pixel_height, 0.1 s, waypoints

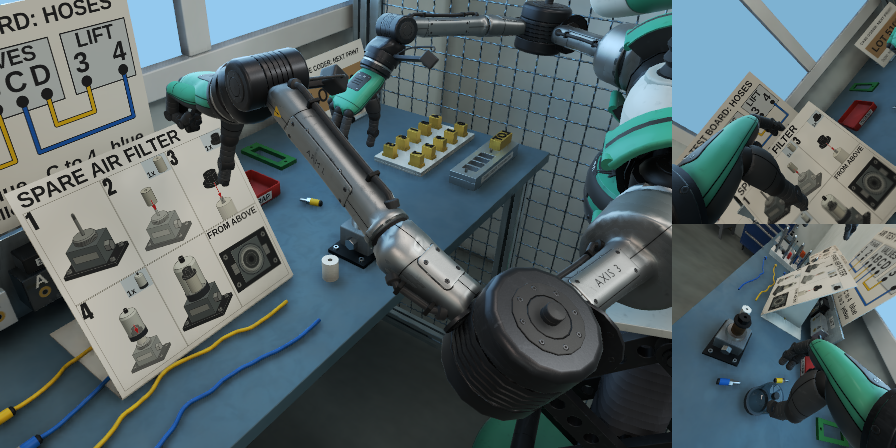R 30 495 982, -2 100 0, -76 -1 -64, 57, tips 15 10 124, 24 82 125, 7 82 125, -10 42 57, -22 41 52. L -173 336 681, -34 90 26, 47 40 -79, 96, tips 15 12 123, 24 -105 124, 6 -106 125, -10 -40 67, -22 -39 60. Base. Camera 627, -1 56 83, 100 1 0

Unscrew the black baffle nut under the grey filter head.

R359156140499544500497t500504500i499499500m500499500r500498509l501498508 L206142291500501500500t500500500m500500500r500500500l501500500 B500500500
